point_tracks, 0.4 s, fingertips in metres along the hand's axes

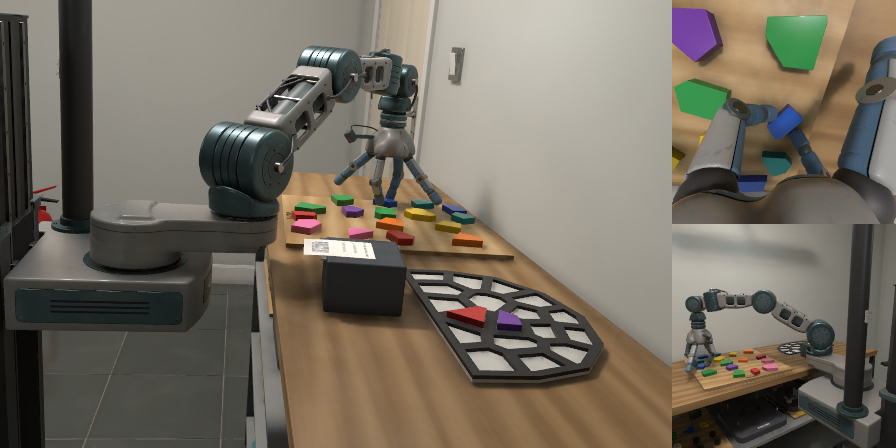R 112 -62 1519, -8 96 26, 50 -19 85, 31, tips 0 -25 157, 124 0 138, 0 26 157, -124 0 138. Base. Camera 359, 9 -96 -26
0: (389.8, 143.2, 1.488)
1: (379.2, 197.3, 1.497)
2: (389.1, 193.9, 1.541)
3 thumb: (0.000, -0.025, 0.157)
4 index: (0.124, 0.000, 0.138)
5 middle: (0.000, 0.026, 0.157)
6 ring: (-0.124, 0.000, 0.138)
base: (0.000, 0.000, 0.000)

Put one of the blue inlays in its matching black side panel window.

0: (389.8, 143.1, 1.488)
1: (381.2, 196.5, 1.506)
2: (387.2, 194.5, 1.532)
3 thumb: (0.000, -0.020, 0.157)
4 index: (0.119, 0.000, 0.142)
5 middle: (0.000, 0.020, 0.156)
6 ring: (-0.121, 0.000, 0.141)
